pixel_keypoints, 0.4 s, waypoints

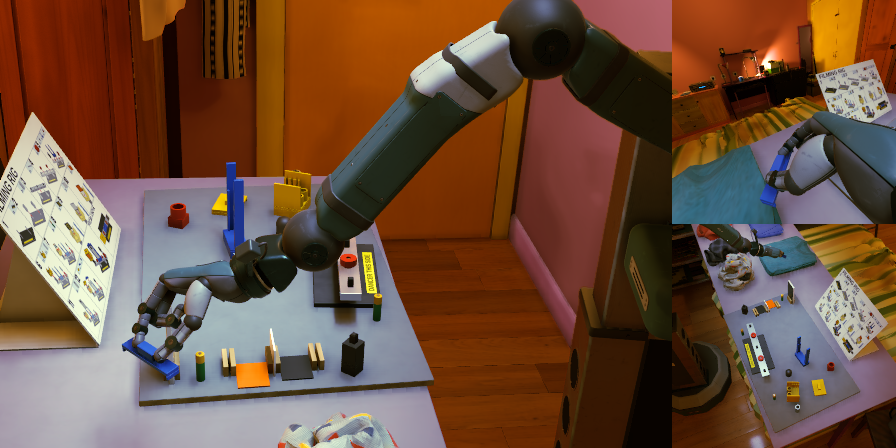R -226 147 1187, -52 83 -21, -75 -33 57, 15, tips 15 26 124, 15 66 125, 7 45 64. Base. Camera 885, 4 -89 -46

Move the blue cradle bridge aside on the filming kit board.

R369555500322682504311672497t500511497i501489497m500500500 B500500367
